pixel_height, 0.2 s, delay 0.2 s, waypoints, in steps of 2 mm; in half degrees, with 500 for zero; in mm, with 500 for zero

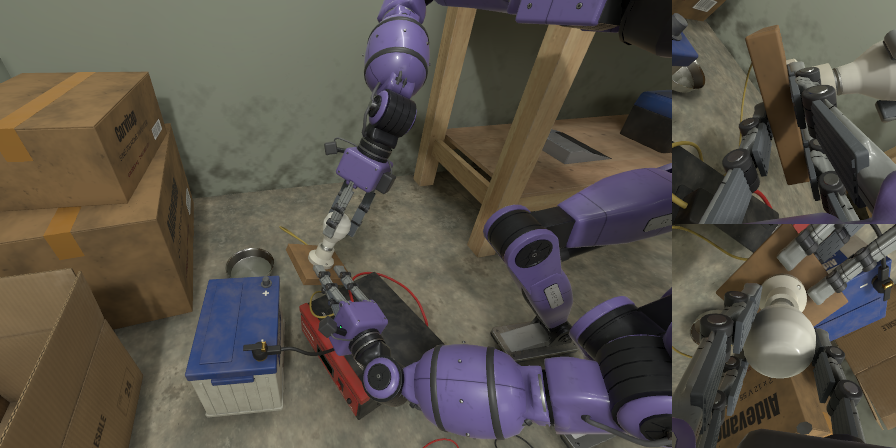R 15 445 553, -38 91 -18, -42 -34 -84, 49. L -1 549 493, -41 0 91, 36 -92 17, 20. Camera 806, 2 63 78, 100 -3 0

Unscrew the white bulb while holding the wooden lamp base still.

R337223181530431513492 L328277129500500502480
